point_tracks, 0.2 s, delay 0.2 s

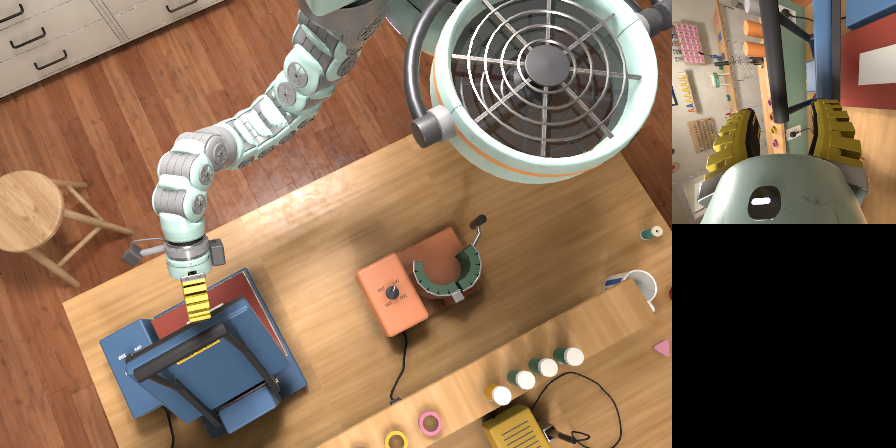R -237 134 878, 3 91 41, -36 -37 86, 55. Camera 1337, 0 -21 -98
0: (184.9, 238.5, 0.829)
1: (198.1, 313.7, 0.846)
2: (192.5, 291.3, 0.910)

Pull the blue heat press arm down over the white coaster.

0: (177.4, 241.0, 0.814)
1: (188.6, 317.5, 0.832)
2: (185.6, 294.0, 0.896)
